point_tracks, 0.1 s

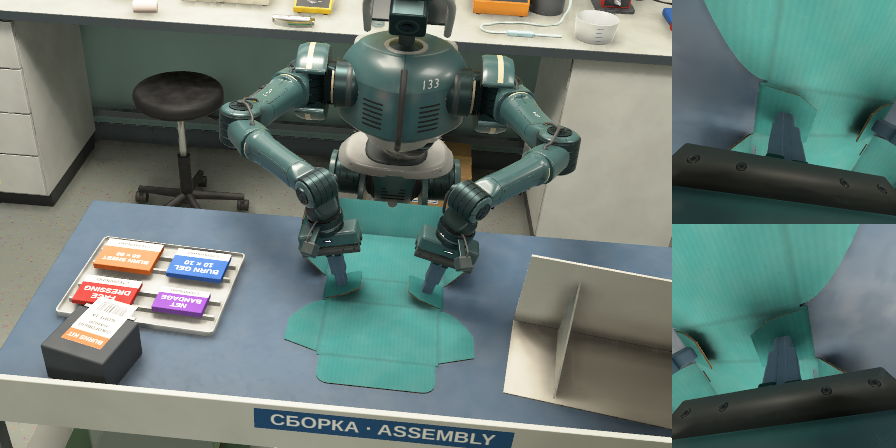R 10 105 1569, 21 82 54, -97 11 22, 0. L 178 120 1557, -28 77 57, -95 -31 -6, 0. Base. Camera 1013, 3 -82 -57
0: (326.6, 226.8, 1.505)
1: (345.2, 276.5, 1.567)
2: (335.2, 277.5, 1.571)
10: (450.5, 238.0, 1.488)
11: (422.8, 283.6, 1.556)
12: (432.6, 286.7, 1.557)
base: (0.000, 0.000, 0.000)

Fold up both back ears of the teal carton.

0: (326.1, 224.9, 1.503)
1: (344.1, 274.9, 1.565)
2: (333.9, 275.8, 1.570)
10: (450.6, 236.2, 1.486)
11: (423.6, 282.3, 1.554)
12: (433.5, 285.3, 1.555)
